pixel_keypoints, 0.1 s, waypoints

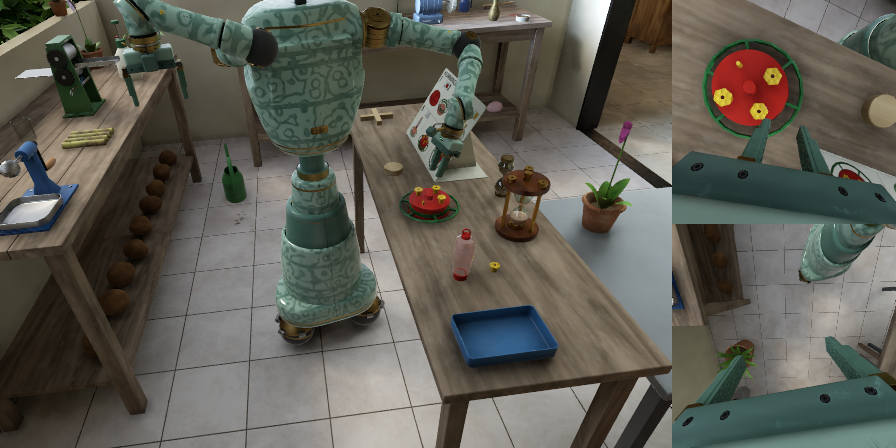R -447 -324 1169, 5 81 59, 95 -22 23, 110. L 327 -175 1491, -23 83 50, -27 -55 79, 37. Base. Camera 845, -5 -81 -58

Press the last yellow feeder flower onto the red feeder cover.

R312237501299316500351304500 L612368500 B519481513
